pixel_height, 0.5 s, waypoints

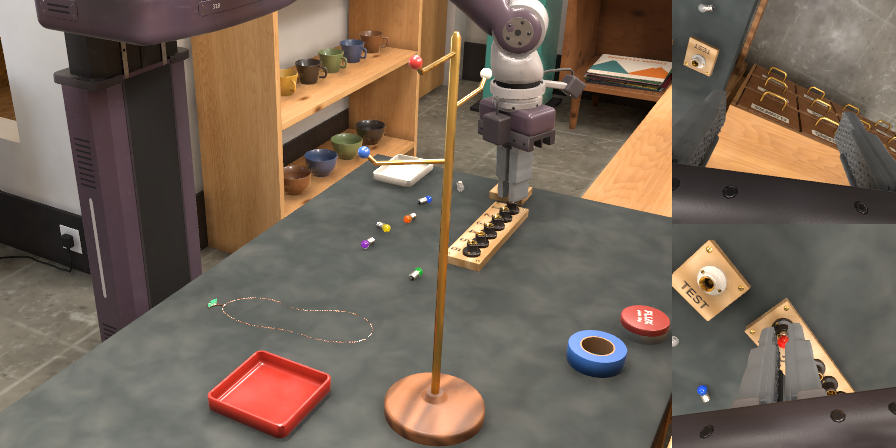R 240 480 1050, 4 100 -2, 56 -4 -83, 10. L 272 324 1263, 0 100 -1, 26 1 97, 94. Camera 526, 0 45 89, 100 1 0

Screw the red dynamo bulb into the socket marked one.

R511188046503575499505 L516035202
